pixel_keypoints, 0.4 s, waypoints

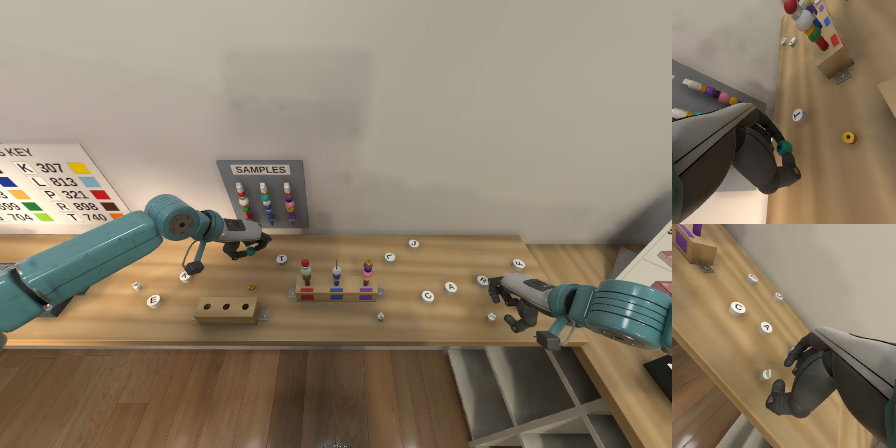R 345 183 547, 0 71 71, -17 -70 70, 14, tips 17 26 106, 17 68 108, 7 44 74. L -211 71 652, -10 56 82, -86 37 -36, 7, tips 18 -31 106, 18 -62 108, 7 -44 67. Base. Head 0 45. Camera 548, 0 -71 -71

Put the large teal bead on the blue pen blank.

R692581500t500500500i500500500m500500500 L422491409428536431436533421t500496498i501506497m500500497 B500500500
